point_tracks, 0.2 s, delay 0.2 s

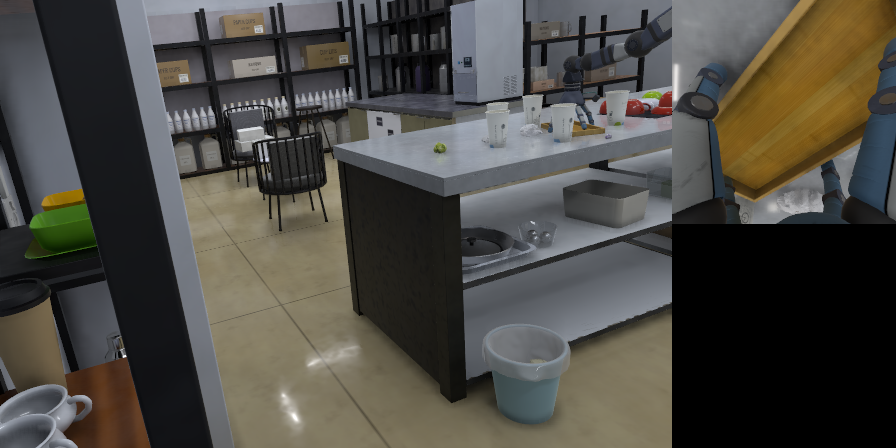R 977 -402 2162, 11 95 30, -99 11 1, 150, tips 0 -86 147, 114 0 129, 0 86 147, -114 0 129. Base. Camera 1260, -11 -95 -31
0: (571.0, 96.8, 2.125)
1: (590.6, 124.0, 2.161)
2: (549.7, 128.6, 2.162)
3: (0.000, -0.086, 0.147)
4: (0.114, 0.000, 0.129)
5: (0.000, 0.086, 0.147)
6: (-0.114, 0.000, 0.129)
base: (0.000, 0.000, 0.000)

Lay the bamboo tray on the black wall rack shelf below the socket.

0: (571.1, 96.8, 2.125)
1: (588.6, 124.3, 2.161)
2: (551.8, 128.4, 2.162)
3: (0.000, -0.074, 0.147)
5: (0.000, 0.076, 0.147)
